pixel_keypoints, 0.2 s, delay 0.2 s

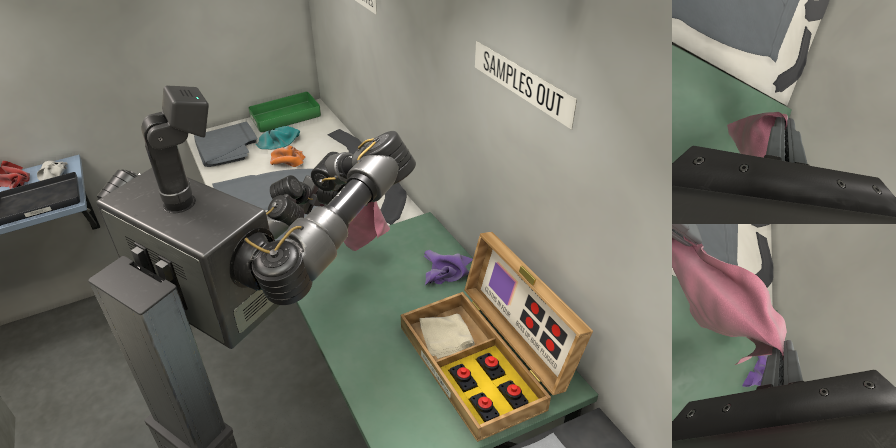R 97 -86 1816, 49 -2 87, 38 -90 -23, 3. L -36 -82 1953, 53 8 84, 44 -87 -20, 2. Base. Camera 1376, -9 -78 -61

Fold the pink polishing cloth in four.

R525465528539471527541465529 L471447513491452513490457512 B500500500
